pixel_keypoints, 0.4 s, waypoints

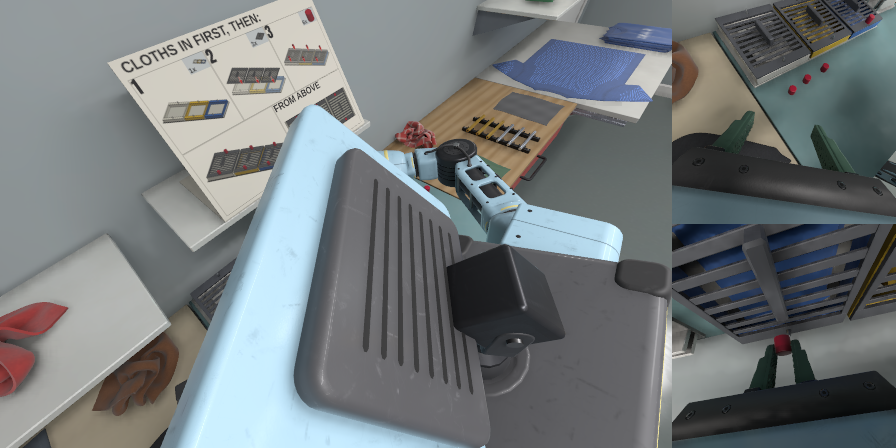R -65 -95 1051, -39 15 91, -70 59 -40, 21. L -207 344 612, 6 -2 100, 99 -8 -6, 79. Base. Camera 821, -9 -64 -76

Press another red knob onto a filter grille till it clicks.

R490446505481456502474463506 L370812500 B500500500
